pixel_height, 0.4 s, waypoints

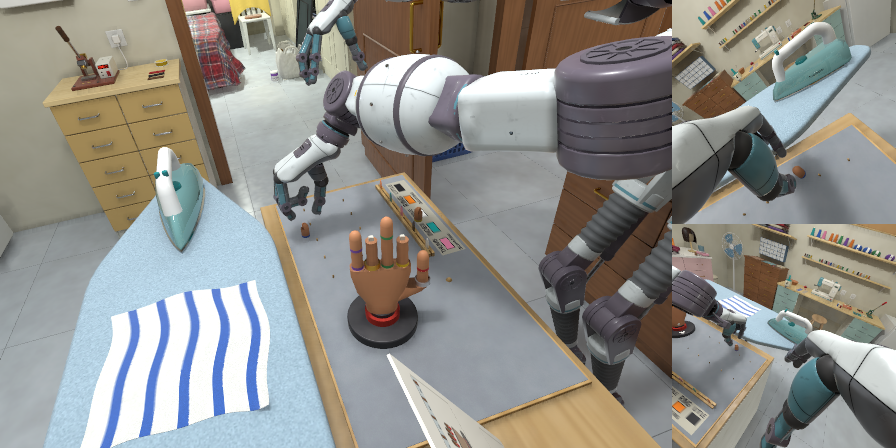R -27 305 1046, 12 97 -23, -89 0 -45, 119, tips 21 -14 152, 30 130 154, 6 130 154. L -117 492 721, -2 100 -2, 95 2 32, 19, tips 21 -30 154, 23 -85 155, 9 -54 92. Camera 573, -6 60 80, 100 10 0

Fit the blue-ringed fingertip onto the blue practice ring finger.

R336069267500500500500t500500500i500500500m500500500 L304225036501497501500t500499500i500500500m500500500
